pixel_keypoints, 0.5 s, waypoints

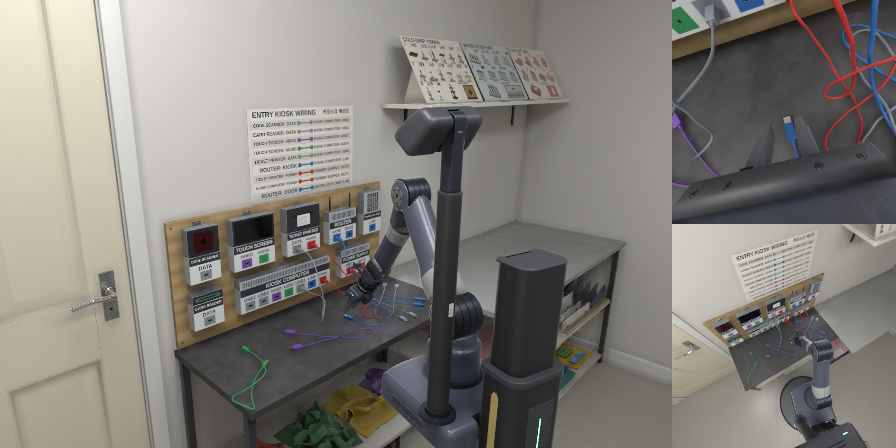R 49 303 1774, -42 68 60, 68 -20 70, 31. Base. Camera 820, 0 -96 -27

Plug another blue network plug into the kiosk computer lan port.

R529606506510639506518633506 B500500500
